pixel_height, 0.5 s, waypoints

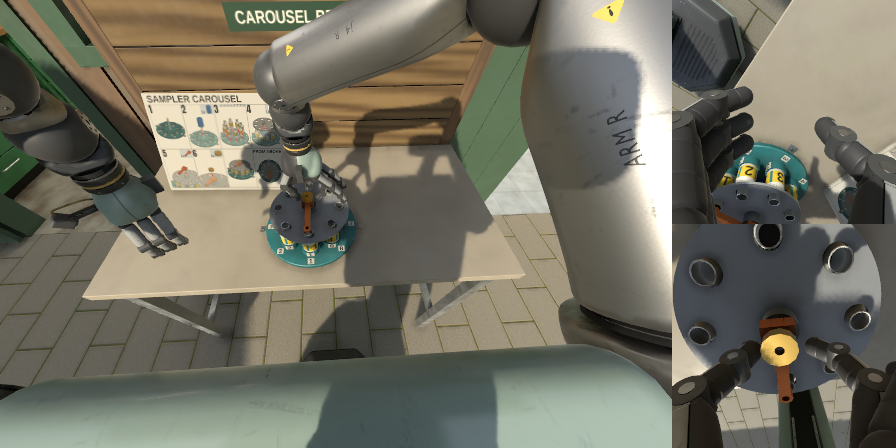R -72 436 406, 4 100 1, 100 -4 5, 36, tips 0 -28 145, 23 94 136, 0 25 147, -23 93 136. L -356 394 259, -1 100 0, -60 0 80, 52, tips 0 36 145, 23 -34 147, 0 -34 146, -23 -34 146. Base. Camera 586, 0 81 58, 100 0 0

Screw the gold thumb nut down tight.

R307194151500378500495t500501500i500509493m500495500r500510493 L165232192500500500501t500501500i500500500m500499500 B500500500
